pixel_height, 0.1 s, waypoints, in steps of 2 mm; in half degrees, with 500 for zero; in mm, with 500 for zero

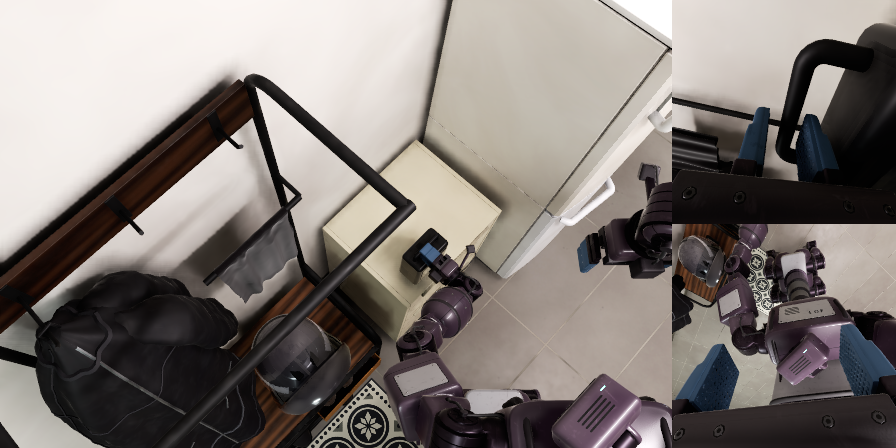R 394 890 271, 0 100 0, 100 0 0, 94. L 209 1777 570, -71 -12 70, -8 99 8, 28. Camera 1983, -3 94 35, 100 3 0

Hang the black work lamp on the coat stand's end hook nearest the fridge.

L423248104501500500500
